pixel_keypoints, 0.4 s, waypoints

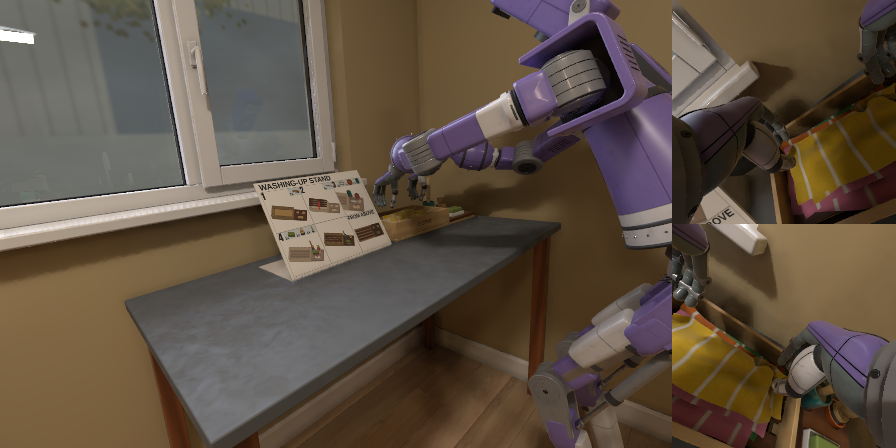R 339 -112 1361, 4 96 26, -61 -18 77, 24, tips 15 27 124, 21 66 125, 4 66 125, -12 67 121. L 200 -79 1260, 4 96 26, 61 18 -77, 25, tips 15 -27 125, 21 -67 125, 4 -67 125, -12 -67 122. Base. Camera 329, -8 -97 -21

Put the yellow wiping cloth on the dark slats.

R581409493589452480578452489t500500500i500500500m500500500 L551414492560462478549461487t500500499i500500500m500499500r500501500 B500500500
